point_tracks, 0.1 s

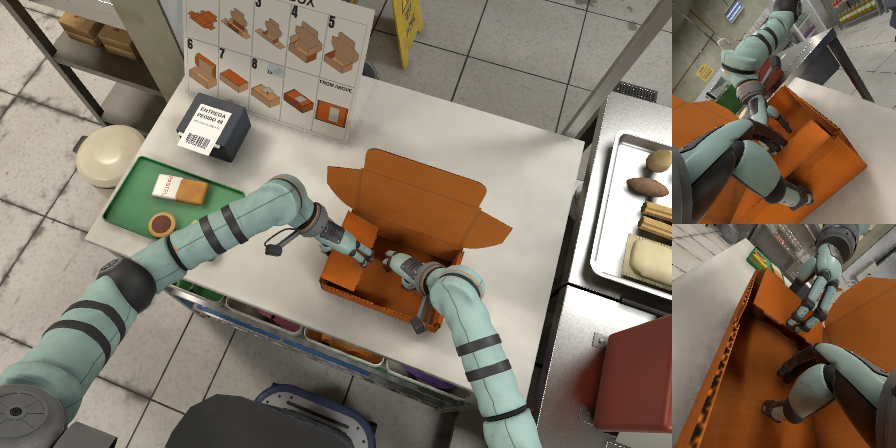R 124 106 993, -3 32 95, -63 -74 23, 34, tips 13 16 104, 18 63 105, 3 63 105. L 20 65 961, 15 41 90, -93 -24 27, 62, tips 13 -3 104, 18 -77 105, 3 -78 105. Base. Camera 978, -2 -38 -93
0: (406.2, 260.5, 0.879)
1: (405.1, 285.7, 0.986)
2: (387.4, 265.2, 0.999)
3: (0.013, 0.016, 0.104)
4: (0.018, 0.063, 0.105)
5: (0.003, 0.063, 0.105)
10: (335.6, 232.0, 0.854)
11: (325.7, 250.9, 0.973)
12: (364.8, 261.6, 0.950)
13: (0.013, -0.003, 0.104)
14: (0.018, -0.077, 0.105)
15: (0.003, -0.078, 0.105)
base: (0.000, 0.000, 0.000)

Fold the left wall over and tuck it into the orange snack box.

0: (406.2, 263.4, 0.889)
1: (405.1, 288.2, 0.996)
2: (386.5, 266.5, 1.009)
3: (0.013, 0.012, 0.105)
10: (338.2, 234.2, 0.857)
11: (325.1, 251.4, 0.975)
12: (361.6, 262.4, 0.959)
13: (0.013, -0.005, 0.104)
14: (0.018, -0.071, 0.105)
